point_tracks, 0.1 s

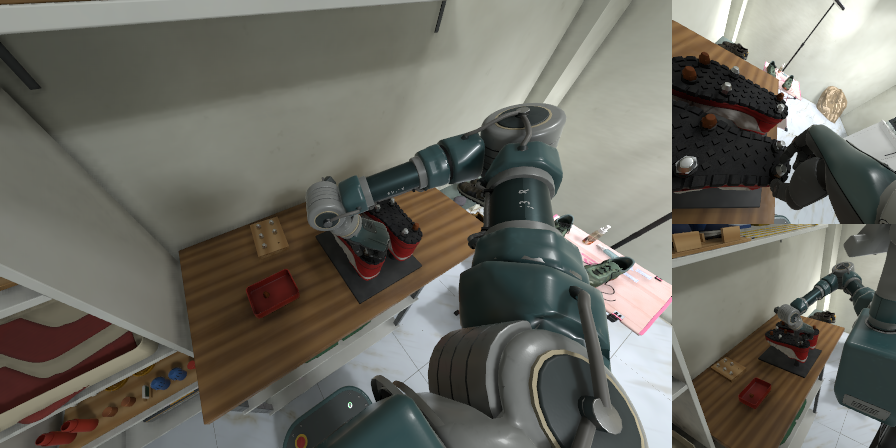R 82 70 585, 1 65 76, 99 -12 9, 14, tips 15 27 124, 16 67 125, 7 43 74, -10 40 66, -21 39 60. Base. Head -30 49. Camera 682, 0 -65 -76
0: (371.7, 219.2, 0.494)
1: (360.0, 250.6, 0.583)
2: (372.6, 248.9, 0.587)
3: (0.015, 0.027, 0.124)
4: (0.016, 0.067, 0.125)
5: (0.007, 0.043, 0.074)
6: (-0.010, 0.040, 0.066)
7: (-0.021, 0.039, 0.060)
base: (0.000, 0.000, 0.000)
head: (-0.525, 0.855)

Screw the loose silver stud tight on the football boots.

0: (371.8, 219.1, 0.495)
1: (360.1, 250.5, 0.585)
2: (372.7, 248.8, 0.588)
4: (0.016, 0.066, 0.125)
5: (0.006, 0.043, 0.073)
6: (-0.010, 0.041, 0.066)
